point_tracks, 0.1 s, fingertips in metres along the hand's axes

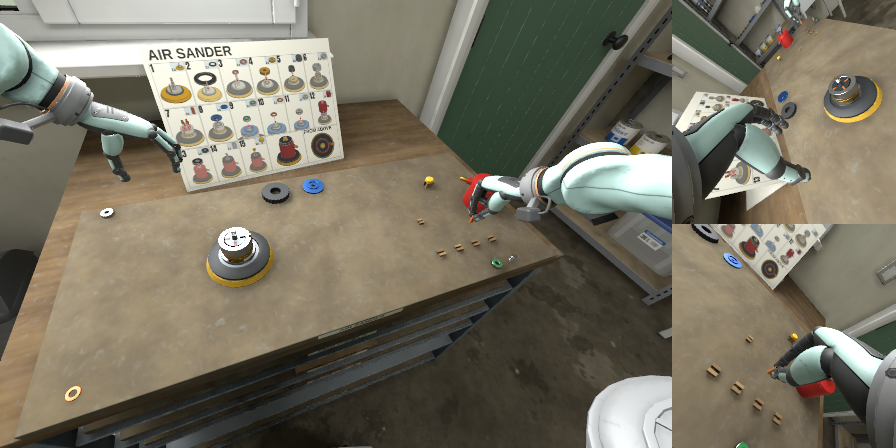R 275 -18 549, -12 63 77, -33 -75 57, 0, tips 13 35 104, 14 46 105, 6 37 53. L -309 -90 466, -8 67 74, -86 33 -39, 62, tips 12 -2 105, 20 -76 105, 5 -77 106. Base. Head -21 36. Camera 476, 8 -67 -74
0: (511.9, 165.4, 0.457)
1: (478.3, 217.4, 0.543)
2: (472.0, 209.9, 0.554)
3 thumb: (0.013, 0.035, 0.104)
4 index: (0.014, 0.046, 0.105)
5 middle: (0.006, 0.037, 0.053)
10: (113.4, 96.6, 0.377)
11: (121.1, 175.2, 0.450)
12: (176.3, 162.8, 0.482)
13 thumb: (0.012, -0.002, 0.105)
14 index: (0.020, -0.076, 0.105)
15 middle: (0.005, -0.077, 0.106)
base: (0.000, 0.000, 0.000)
head: (-0.369, 0.621)

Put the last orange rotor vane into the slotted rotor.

0: (487.9, 157.9, 0.441)
1: (456.6, 213.8, 0.525)
2: (450.7, 206.3, 0.537)
3 thumb: (0.014, 0.045, 0.101)
4 index: (0.015, 0.037, 0.102)
5 middle: (0.006, 0.038, 0.053)
10: (113.5, 96.3, 0.377)
11: (121.1, 175.0, 0.450)
12: (176.4, 162.6, 0.482)
